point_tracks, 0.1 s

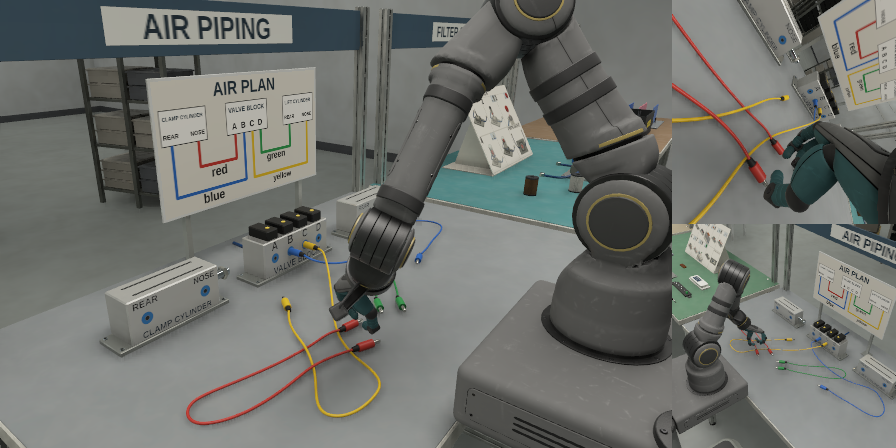R 40 150 759, 27 84 48, -50 -30 81, 11, tips 15 23 91, 15 56 91, 5 36 62. Base. Camera 450, 1 -94 -35
0: (340.5, 258.8, 0.702)
1: (367.5, 327.8, 0.747)
2: (356.4, 318.3, 0.772)
3: (0.015, 0.023, 0.091)
4: (0.015, 0.056, 0.091)
5: (0.005, 0.036, 0.062)
base: (0.000, 0.000, 0.000)

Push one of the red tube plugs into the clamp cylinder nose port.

0: (339.6, 281.1, 0.711)
1: (366.8, 347.8, 0.756)
2: (356.1, 337.9, 0.781)
4: (0.014, 0.056, 0.091)
5: (0.006, 0.036, 0.062)
